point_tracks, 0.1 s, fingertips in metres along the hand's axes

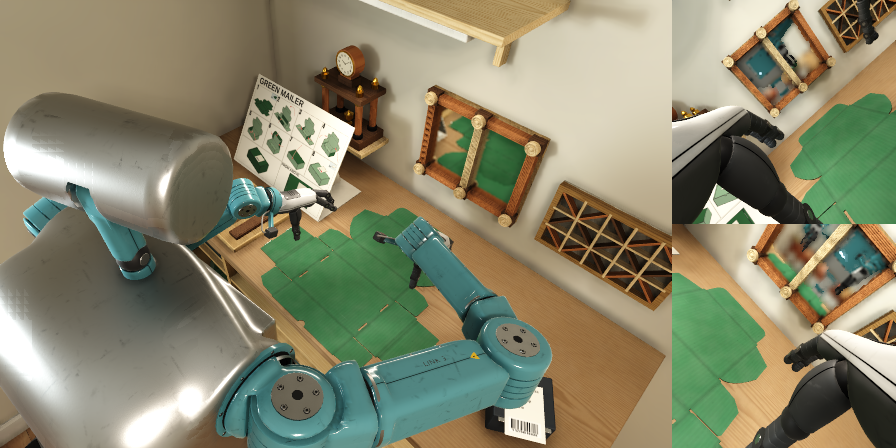R 208 99 1043, 0 69 73, 64 -56 53, 96, tips 15 -12 123, 21 106 124, 4 106 125. L -54 -7 1151, 31 54 78, -76 64 -14, 96, tips 15 12 123, 21 -106 124, 4 -106 125. Base. Camera 1000, 0 -69 -73
0: (434.8, 231.0, 0.956)
1: (412.3, 282.5, 1.013)
2: (439.6, 251.5, 1.074)
3 thumb: (0.015, -0.012, 0.123)
4 index: (0.021, 0.106, 0.124)
5 middle: (0.004, 0.106, 0.125)
10: (295.5, 191.6, 1.057)
11: (295.8, 235.1, 1.142)
12: (331.1, 205.6, 1.159)
13 thumb: (0.015, 0.012, 0.123)
14 index: (0.021, -0.106, 0.124)
15 middle: (0.004, -0.106, 0.125)
base: (0.000, 0.000, 0.000)

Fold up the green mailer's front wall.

0: (434.7, 231.0, 0.956)
1: (412.2, 282.6, 1.013)
2: (439.6, 251.5, 1.074)
10: (281.7, 198.4, 1.089)
11: (280.9, 240.9, 1.171)
12: (313.4, 210.8, 1.199)
